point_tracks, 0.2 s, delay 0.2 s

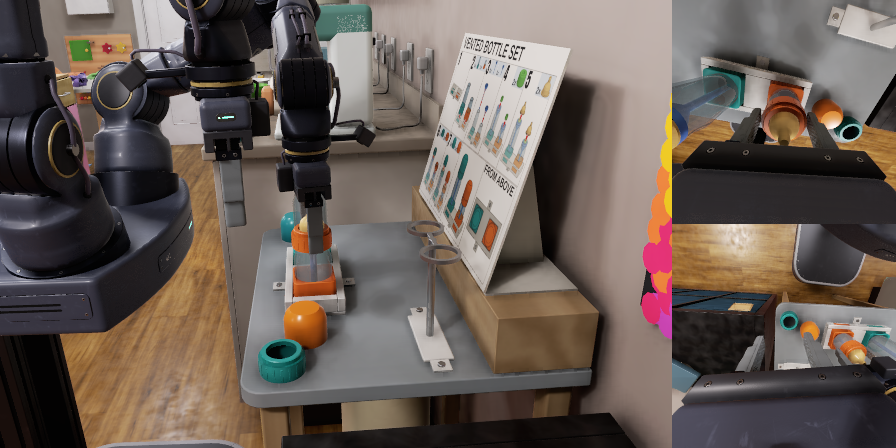R -112 -21 623, 3 93 36, -21 -34 92, 55. L -36 18 848, 4 93 36, 19 35 -92, 65. Base. Camera 432, -3 -93 -36
0: (222.2, 93.9, 0.580)
1: (234.8, 215.5, 0.589)
2: (231.9, 194.1, 0.658)
10: (306.4, 157.0, 0.805)
11: (315.4, 245.6, 0.810)
12: (306.6, 224.8, 0.887)
base: (0.000, 0.000, 0.000)

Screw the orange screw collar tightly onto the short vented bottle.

0: (222.1, 93.9, 0.580)
1: (234.6, 215.4, 0.589)
2: (231.7, 194.1, 0.658)
10: (306.8, 156.3, 0.805)
11: (335.5, 240.5, 0.822)
12: (287.7, 227.9, 0.875)
